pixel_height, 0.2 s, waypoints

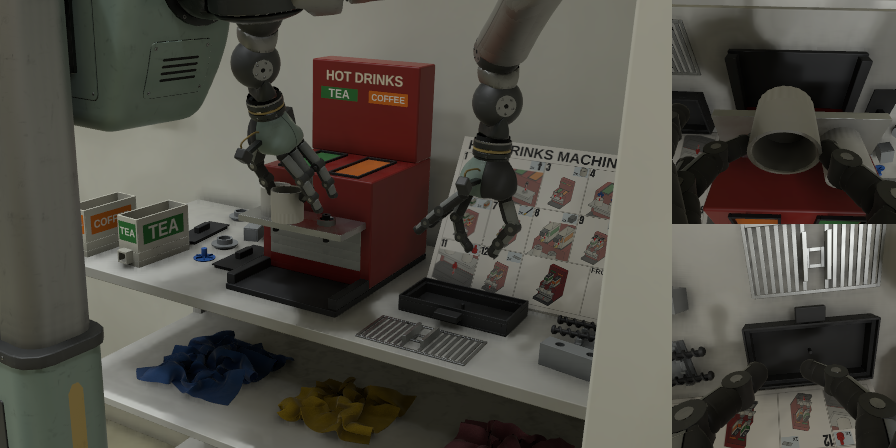R 242 428 1249, -4 100 1, -84 -4 54, 25, tips 0 -22 145, 23 103 129, 0 21 146, -23 103 129. L -78 363 1333, 19 94 28, -82 -1 57, 49, tips 0 35 145, 23 -79 144, 0 -32 146, -23 -77 145. Base. Camera 576, 0 30 95, 100 -2 0

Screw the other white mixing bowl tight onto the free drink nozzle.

R480244148500500500499t500500500i500500500m500500500r500500500 L316175231499495499485t500484496i500501500m500524493r500500500 B500500500
